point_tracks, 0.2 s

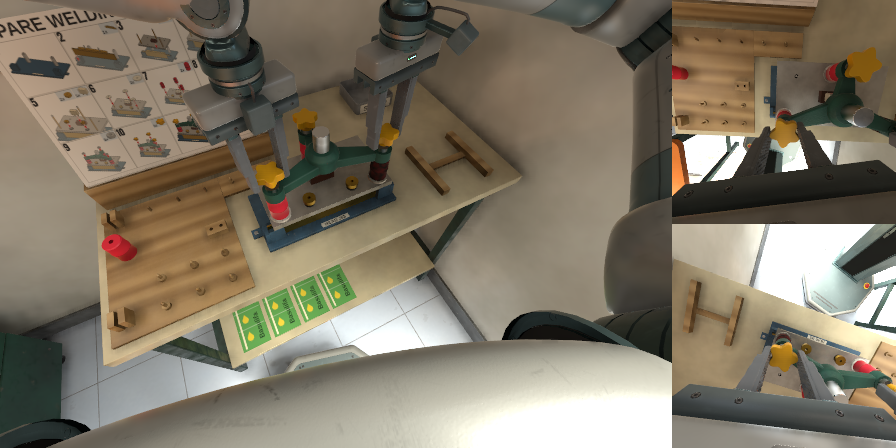R 91 -168 524, 0 52 85, -80 52 -32, 47. L -115 -81 471, 0 53 85, 79 -52 32, 47. Base. Camera 550, 0 -53 -85
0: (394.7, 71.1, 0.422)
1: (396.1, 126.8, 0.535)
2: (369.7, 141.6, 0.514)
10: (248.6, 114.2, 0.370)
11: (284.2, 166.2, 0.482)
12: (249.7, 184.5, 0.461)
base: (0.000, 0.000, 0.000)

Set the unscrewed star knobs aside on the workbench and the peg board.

0: (394.7, 70.8, 0.421)
1: (390.9, 125.7, 0.536)
2: (374.9, 142.4, 0.512)
10: (248.3, 114.2, 0.369)
11: (278.8, 164.7, 0.483)
12: (254.9, 185.3, 0.459)
